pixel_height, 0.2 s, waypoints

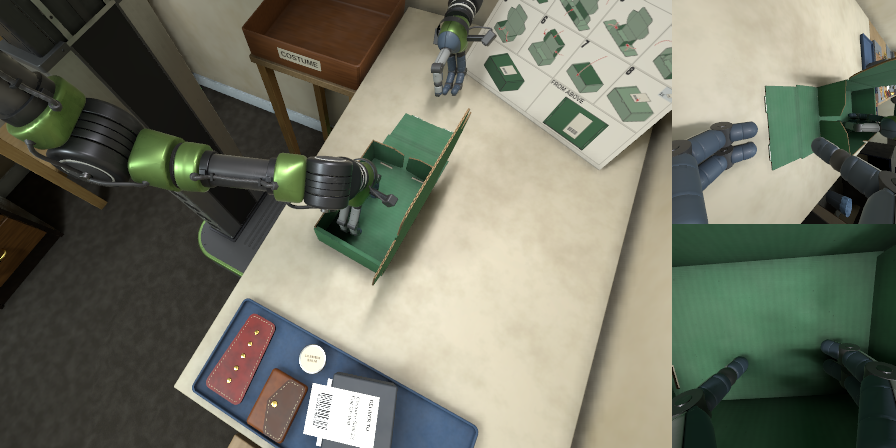R 4 687 302, 9 99 -6, -51 0 -86, 80, tips 0 -48 145, 12 48 147, -12 50 145. L 197 628 562, -11 72 -69, -55 -62 -56, 53, tips 0 36 133, 12 -34 134, -12 -34 134. Base. Camera 706, -8 93 37, 100 9 0

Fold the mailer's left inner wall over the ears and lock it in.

R363212005500500500501t500499500i500500500m500498502 L442095071500503501499t500499500i500500500m500500499 B500500500
